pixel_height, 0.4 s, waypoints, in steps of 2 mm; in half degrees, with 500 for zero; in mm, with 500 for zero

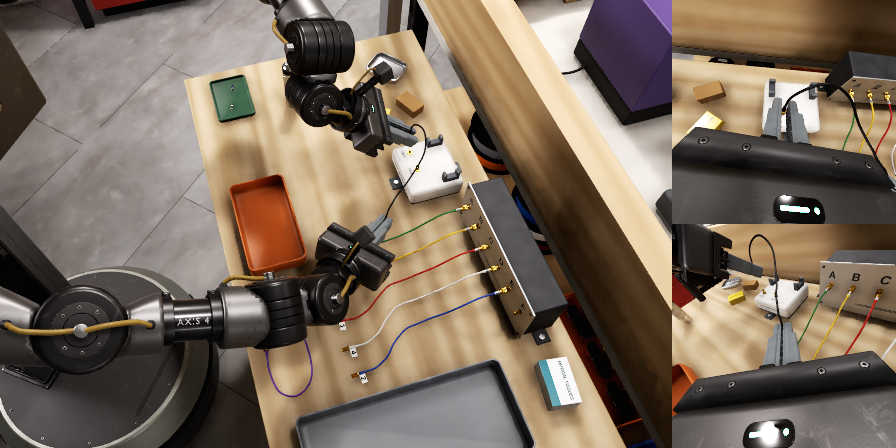R 65 879 522, 50 34 79, 84 0 -54, 1. L 114 857 685, 76 64 14, 15 4 -99, 8. Camera 1758, -1 86 51, 100 1 0

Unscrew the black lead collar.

R382223440500500500499 L399131477512543527492
